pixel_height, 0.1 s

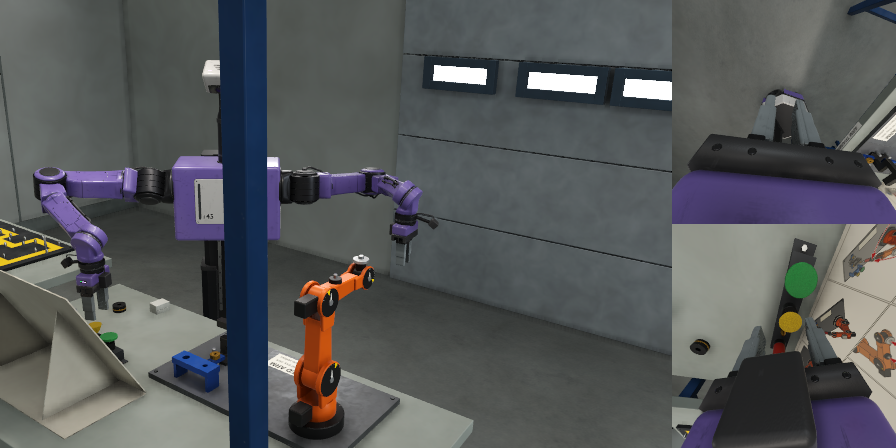R -649 796 1620, 1 100 1, -18 1 -98, 58. L 231 710 1858, -1 100 0, -50 -1 -87, 26. Base. Camera 925, 1 31 95, 100 -3 0

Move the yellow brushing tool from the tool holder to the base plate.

R093314116499492501500 L402259214 B500500500
